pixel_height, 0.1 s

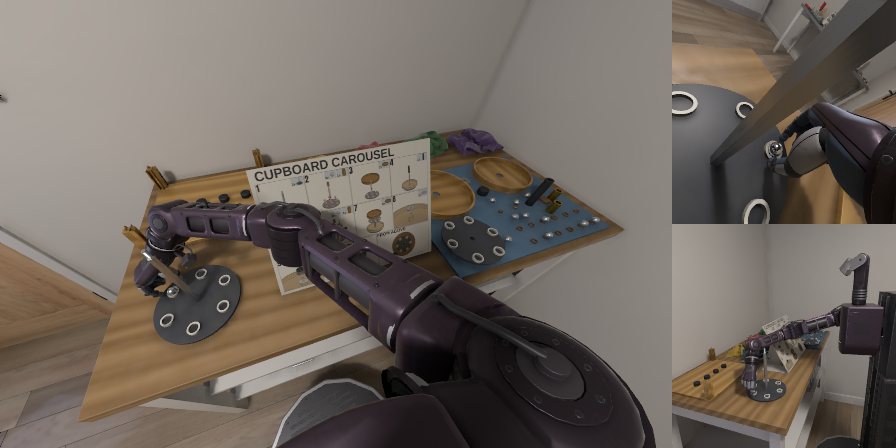R -392 498 234, -1 100 0, -83 -1 -56, 16, tips 13 20 105, 13 59 106, 6 36 60, -8 34 54, -18 33 49. Base. Head -26 49. Camera 528, 0 75 66, 100 0 0

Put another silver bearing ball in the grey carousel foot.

R170288029500500500499t500500500i500500500m500500502r500500502l500500500 B500500500
